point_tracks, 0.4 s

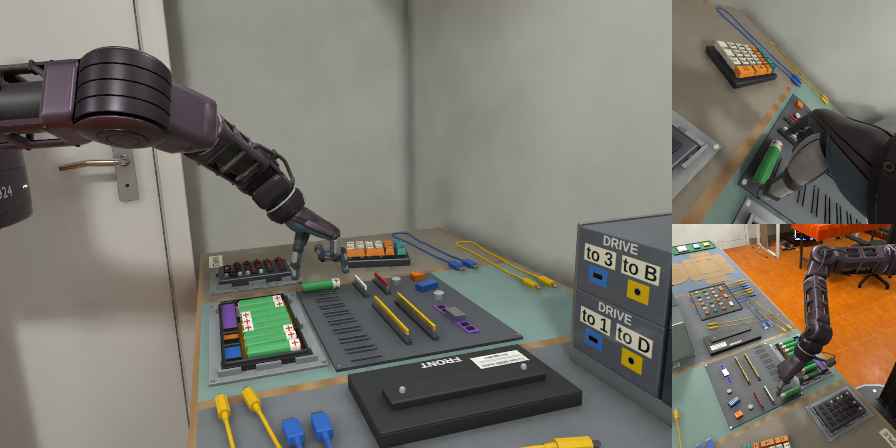R -26 78 819, 5 97 22, 97 -10 23, 50, tips 13 -3 105, 13 82 105, 5 37 62, -8 33 55, -18 33 50. Base. Camera 290, -5 -97 -22
0: (315.9, 199.1, 0.792)
1: (299.3, 271.8, 0.810)
2: (339.9, 266.8, 0.827)
3: (0.013, -0.003, 0.105)
4: (0.013, 0.082, 0.105)
5: (0.005, 0.037, 0.062)
6: (-0.008, 0.033, 0.055)
7: (-0.018, 0.033, 0.050)
base: (0.000, 0.000, 0.000)

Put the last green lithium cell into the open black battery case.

0: (316.3, 208.8, 0.795)
1: (303.2, 280.7, 0.814)
2: (337.4, 276.3, 0.828)
3: (0.013, 0.003, 0.105)
4: (0.013, 0.071, 0.105)
5: (0.005, 0.037, 0.061)
7: (-0.018, 0.033, 0.051)
